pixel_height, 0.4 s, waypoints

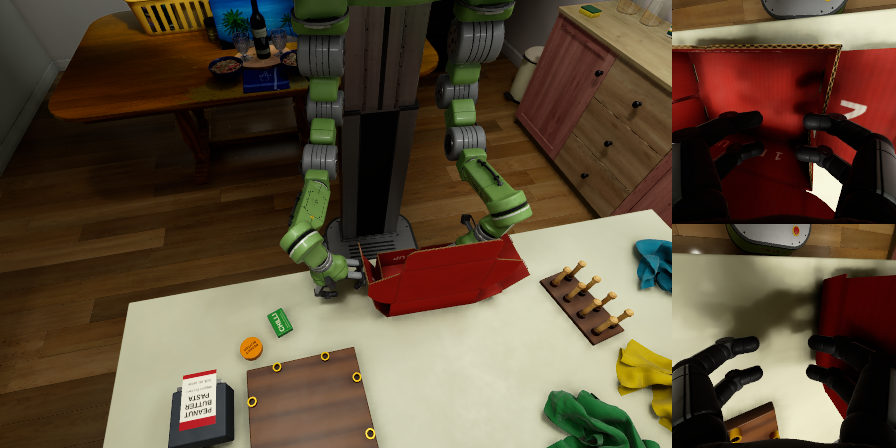R 5 864 457, 38 92 6, 91 -39 14, 47, tips 18 -32 130, 18 32 130, -18 32 131, -18 -32 130. L 304 857 499, -26 96 -5, 95 26 15, 38, tips 18 25 127, 18 -29 130, -18 -29 130, -18 20 125. Base. Camera 929, -2 79 61, 100 3 0

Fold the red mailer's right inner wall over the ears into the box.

R368278087500500500501t500500500i500500500m500500500r500500500 L452271056501500504504t500504504i500500500m500500500r500509505
